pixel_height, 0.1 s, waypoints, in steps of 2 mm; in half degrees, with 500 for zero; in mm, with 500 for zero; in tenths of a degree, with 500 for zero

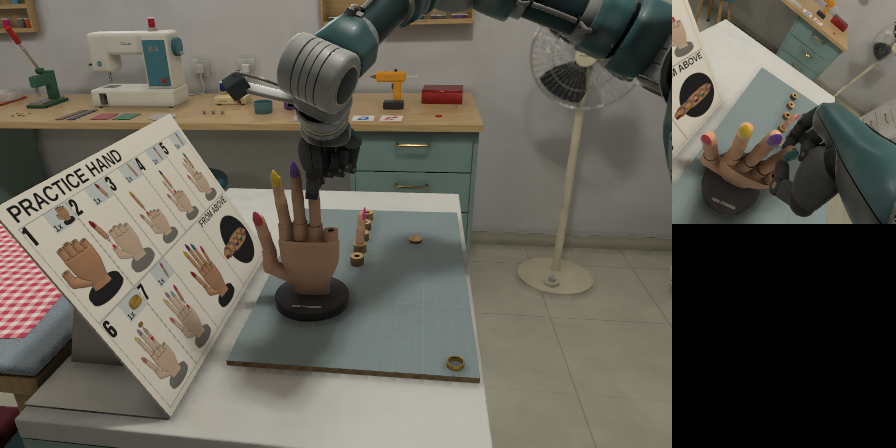R -37 284 722, -9 99 5, 16 -4 99, 4, tips 18 33 106, 18 59 109, 7 46 63, -10 43 56, -22 42 51. Base. Camera 1290, -1 42 91, 100 3 0

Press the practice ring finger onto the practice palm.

R317203496500500499496t502519488i504479485m500499501r500500500l501499501 B500499500
